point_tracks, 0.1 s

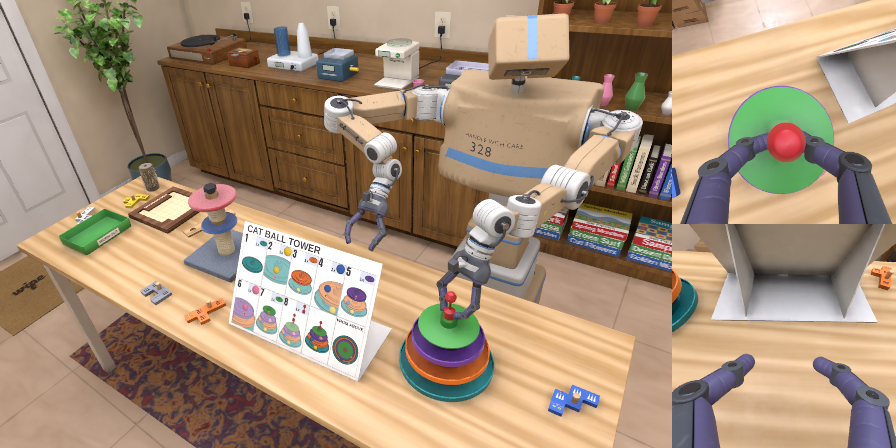R 72 55 1407, -35 93 -10, -84 -26 48, 60, tips 0 -38 145, 0 38 146. L 264 197 1094, -31 89 33, -63 -45 63, 18, tips 0 17 146, 0 -17 144. Base. Camera 1754, -8 -81 -58
0: (373.2, 203.9, 1.419)
1: (371.2, 245.5, 1.387)
2: (347.9, 237.9, 1.426)
3: (0.000, -0.038, 0.145)
4: (0.000, 0.038, 0.146)
10: (470.9, 263.9, 1.054)
11: (443.5, 304.4, 1.106)
12: (456.4, 313.7, 1.082)
13: (0.000, 0.017, 0.146)
14: (0.000, -0.017, 0.144)
base: (0.000, 0.000, 0.000)

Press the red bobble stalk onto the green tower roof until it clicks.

0: (373.1, 204.0, 1.419)
1: (371.2, 245.5, 1.387)
2: (347.8, 238.0, 1.426)
3: (0.000, -0.039, 0.145)
10: (470.7, 268.8, 1.063)
11: (446.8, 310.3, 1.112)
12: (454.5, 315.9, 1.098)
13: (0.000, -0.012, 0.130)
14: (0.000, 0.020, 0.124)
